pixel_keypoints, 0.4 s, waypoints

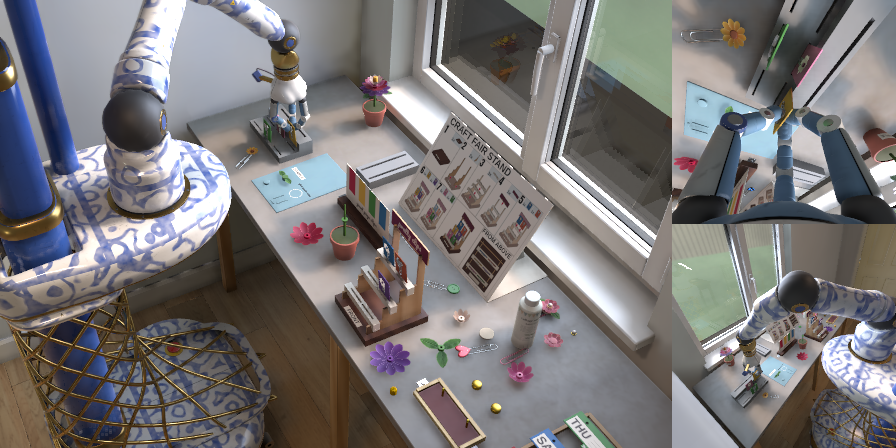R -110 -246 2068, 3 72 69, 88 -35 32, 2, tips 0 -11 146, 5 5 144, -7 5 144. Base. Camera 1320, 0 -73 -69

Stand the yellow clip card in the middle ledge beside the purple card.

R450292473451355475456352474t500507496i496495497m504496497 B500500500
